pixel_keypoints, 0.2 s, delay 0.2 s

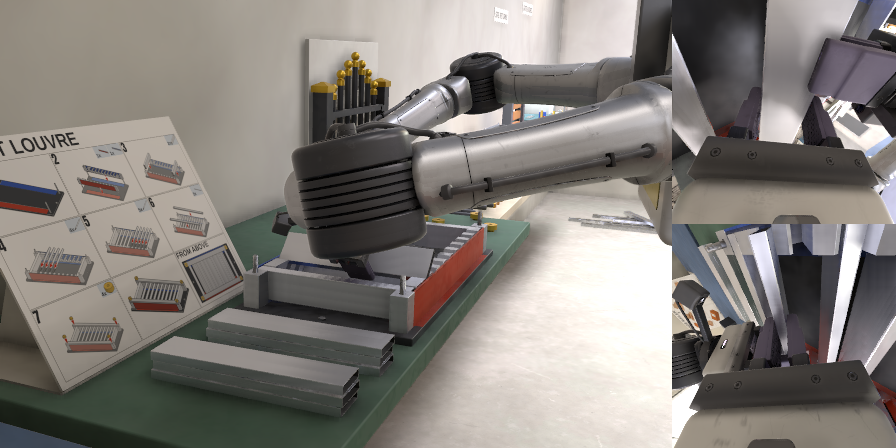R 5 23 1119, -29 83 -47, 27 55 79, 11. L 44 46 1080, 27 54 79, 29 -83 47, 49. Base. Camera 365, 2 -97 -23

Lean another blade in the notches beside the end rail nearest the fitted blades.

R524427500501514502505528498 L507476500536509503521582497
